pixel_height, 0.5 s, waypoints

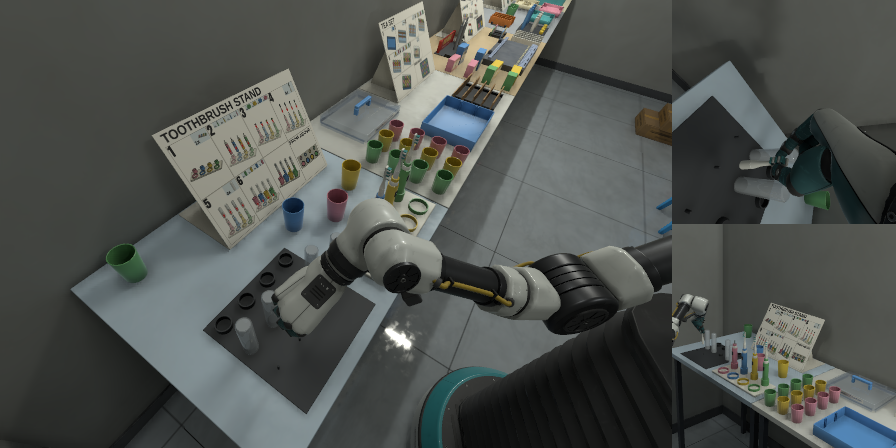R -35 506 219, -36 90 23, -55 -1 -83, 0, tips 14 35 123, 17 54 125, 6 45 63, -10 43 56, -22 42 50. Base. Camera 643, 6 76 65, 100 -8 0

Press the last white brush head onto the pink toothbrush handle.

R327253192497501501501t506529487i505472485m500500500r500500500l501500500
